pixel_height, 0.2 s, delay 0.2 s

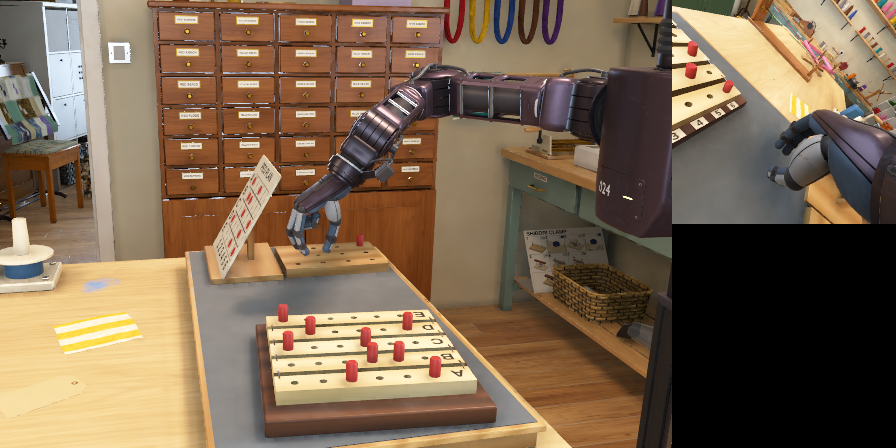R -27 339 1083, 0 100 0, -96 0 -28, 23, tips 12 22 104, 20 57 105, 5 57 105, -8 33 54, -18 33 48. Base. Camera 480, 0 27 96, 100 -2 0

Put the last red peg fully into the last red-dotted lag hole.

R336227140500525500501t500499501i500501501m500500499r500500501l501499502 B500500500
